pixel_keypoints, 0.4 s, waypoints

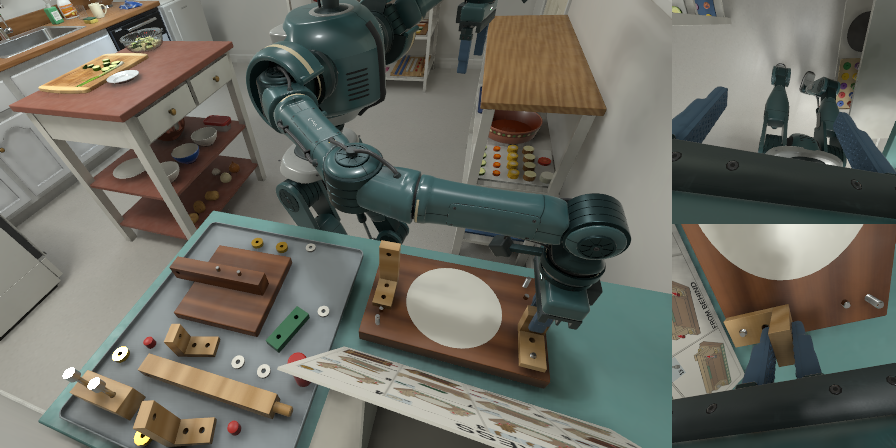R 322 150 541, 11 71 70, 32 -69 65, 18. L 326 -401 819, 10 70 70, -55 63 -55, 110. Base. Camera 613, -10 -70 -70

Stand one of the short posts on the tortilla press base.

R723578517696652525696635504 B500500500
